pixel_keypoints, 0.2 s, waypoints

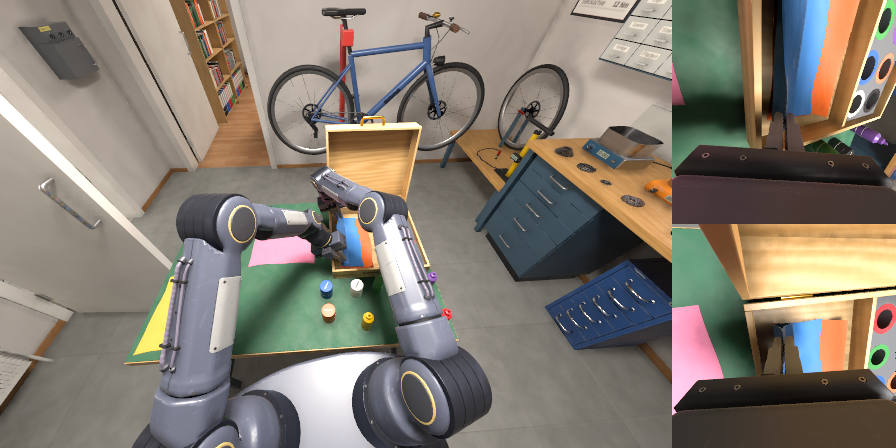R 11 -35 944, 25 53 81, 96 -22 -15, 3. L 22 122 806, 50 56 67, 87 -36 -34, 3. Base. Head -12 48. Camera 1597, 0 -67 -75

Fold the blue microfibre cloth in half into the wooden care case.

R494460500497488501506484499 L488524500510546497500551503 B500500500
